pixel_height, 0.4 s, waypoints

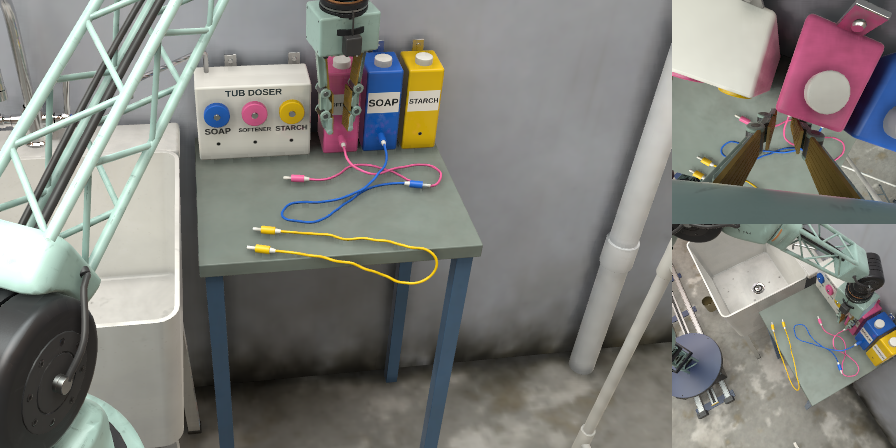R 35 821 1389, 0 100 2, 94 -1 35, 30. Base. Camera 926, 2 62 79, 100 -4 0

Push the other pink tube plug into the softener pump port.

R323124107503451503500
